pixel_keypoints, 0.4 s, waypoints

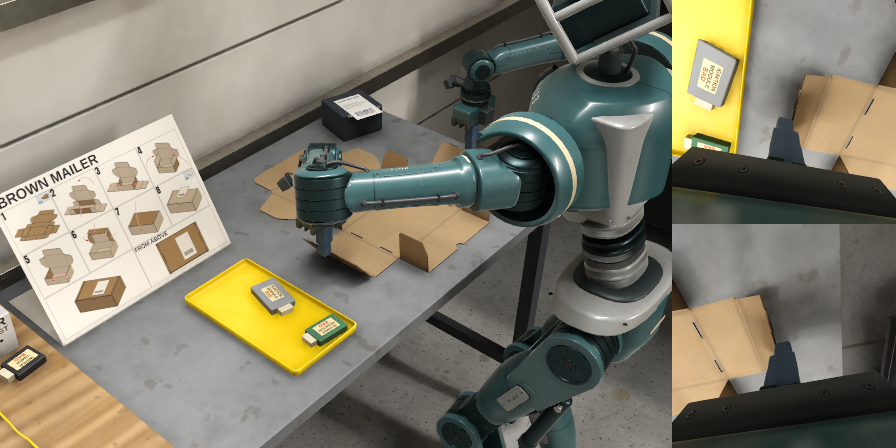R 318 -184 2037, 1 81 59, 66 -45 60, 0. L -23 50 1720, 1 81 58, 65 -44 61, 0. Base. Camera 1120, -1 -81 -59

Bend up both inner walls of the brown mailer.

R642339527635407524641400526 L476508507481576507474583507 B500500500
